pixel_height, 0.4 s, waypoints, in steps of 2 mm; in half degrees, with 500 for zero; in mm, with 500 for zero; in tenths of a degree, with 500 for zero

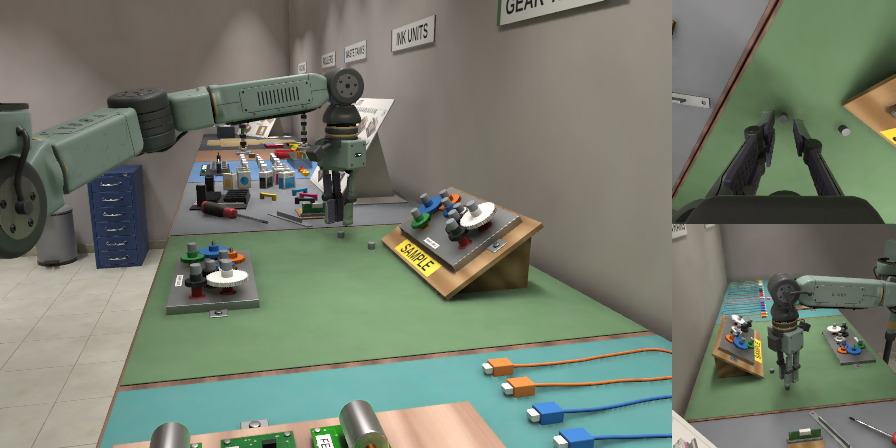R 9 233 1053, -1 100 -1, 73 0 -68, 24. Base. Camera 1102, 0 23 97, 100 0 0

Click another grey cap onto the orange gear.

R341227421500500500496
